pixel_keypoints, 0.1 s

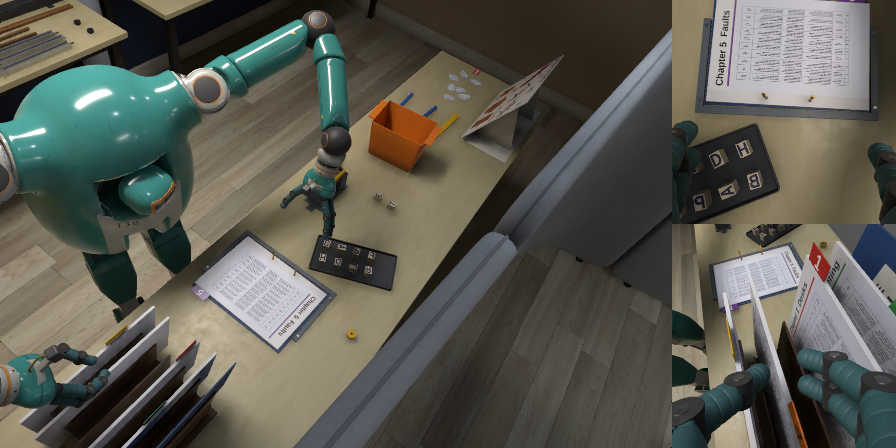R -432 260 829, 40 13 91, 61 70 -37, 20, tips 0 -19 145, 12 18 147, -12 18 147. L -80 -15 1246, -34 78 52, -80 -53 27, 126, tips 0 75 145, 12 -74 147, -12 -74 147. Base. Camera 1152, 15 -60 -78

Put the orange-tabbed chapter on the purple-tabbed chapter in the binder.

R192733503253700503264732501t500500500i500500500m500499500 L484434500448469500491512500 B500500500
